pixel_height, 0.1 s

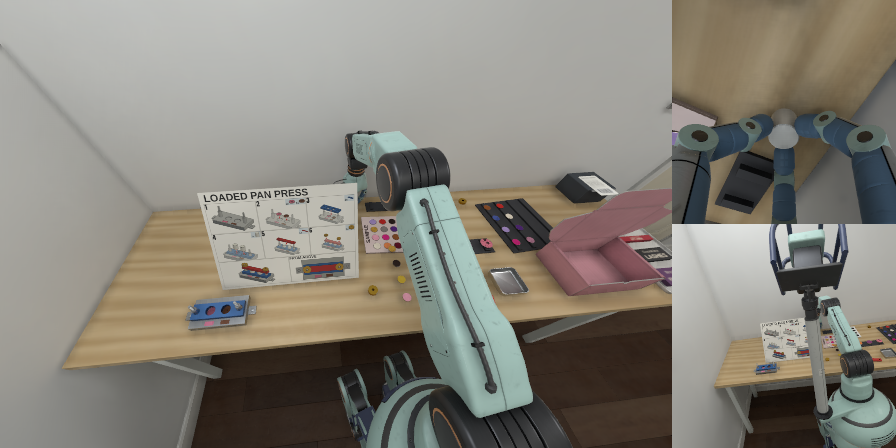R 69 626 638, 0 100 0, 0 0 100, 20, tips 0 -18 146, 16 9 146, -15 9 146. Base. Camera 659, 0 77 64, 100 0 0

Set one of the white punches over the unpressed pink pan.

R351197058504500501485t500506498i494497497m507496497 B500500500
